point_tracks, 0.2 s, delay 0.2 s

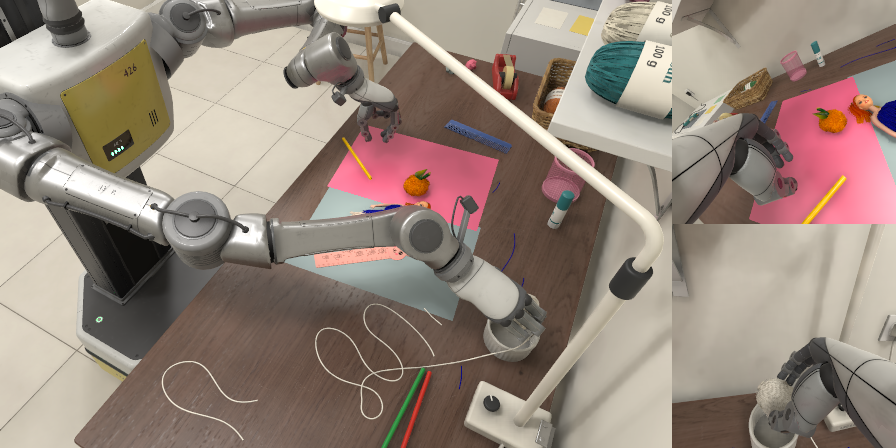R 302 141 831, 53 42 74, 54 50 -68, 44, tips 14 20 134, 25 79 136, 7 80 136, -12 74 131. L 96 -207 1175, 0 66 75, -99 12 -11, 22, tips 15 -31 134, 26 -70 135, 7 -69 135, -11 -43 71. Camera 833, 0 -65 -76
0: (496.4, 284.1, 0.743)
1: (503.0, 296.4, 0.853)
2: (533.2, 320.3, 0.810)
3: (0.014, 0.020, 0.134)
4: (0.025, 0.079, 0.136)
5: (0.007, 0.080, 0.136)
6: (-0.012, 0.074, 0.131)
10: (379.5, 90.6, 1.084)
11: (367.2, 135.4, 1.173)
12: (384.8, 133.5, 1.177)
13: (0.015, -0.031, 0.134)
14: (0.026, -0.070, 0.135)
15: (0.007, -0.069, 0.135)
16: (-0.011, -0.043, 0.071)

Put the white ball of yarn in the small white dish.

0: (497.5, 285.1, 0.745)
1: (508.7, 300.2, 0.848)
2: (531.4, 318.2, 0.815)
3: (0.012, 0.032, 0.132)
4: (0.024, 0.072, 0.134)
5: (0.007, 0.078, 0.135)
10: (379.5, 90.6, 1.083)
11: (367.0, 135.3, 1.172)
12: (384.8, 133.5, 1.176)
13: (0.016, -0.032, 0.134)
